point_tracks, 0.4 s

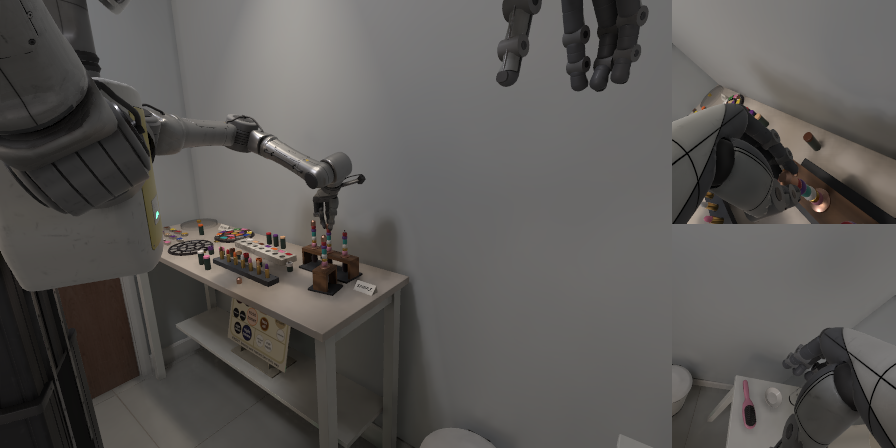R 199 -141 333, 2 96 27, 91 -13 40, 104, tips 9 -10 133, 25 112 135, 7 113 135, -11 113 131. L -25 3 1194, 2 96 27, 41 24 -88, 10, tips 16 -38 134, 25 -63 135, 7 -64 134, -11 -43 70. Base. Camera 1298, -2 -96 -27
0: (567.6, -80.6, 0.300)
1: (499.4, 70.2, 0.309)
2: (588.9, 74.8, 0.357)
3: (0.009, -0.010, 0.133)
4: (0.025, 0.112, 0.135)
5: (0.007, 0.113, 0.135)
6: (-0.011, 0.113, 0.131)
10: (326.5, 188.7, 1.161)
11: (329.4, 225.1, 1.181)
12: (325.9, 223.0, 1.207)
13: (0.016, -0.038, 0.134)
14: (0.025, -0.063, 0.135)
15: (0.007, -0.064, 0.134)
16: (-0.011, -0.043, 0.070)
base: (0.000, 0.000, 0.000)

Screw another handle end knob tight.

0: (566.7, -80.9, 0.300)
1: (498.6, 69.9, 0.309)
2: (588.2, 74.4, 0.357)
10: (325.7, 188.7, 1.162)
11: (326.1, 224.9, 1.185)
12: (327.6, 223.3, 1.204)
13: (0.018, -0.054, 0.128)
14: (0.024, -0.053, 0.132)
15: (0.006, -0.057, 0.132)
16: (-0.011, -0.043, 0.066)
